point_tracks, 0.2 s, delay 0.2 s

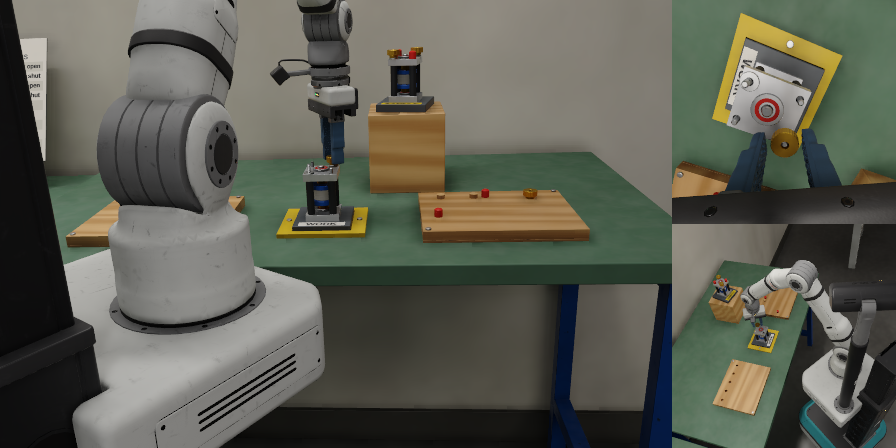R -5 -122 1155, 4 94 33, -36 -29 89, 32. Base. Camera 383, -4 -94 -33
0: (329.1, 84.3, 1.116)
1: (337.7, 156.6, 1.132)
2: (327.1, 150.8, 1.178)
base: (0.000, 0.000, 0.000)

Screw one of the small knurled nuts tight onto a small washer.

0: (329.1, 84.4, 1.116)
1: (335.3, 154.7, 1.147)
2: (329.4, 152.8, 1.163)
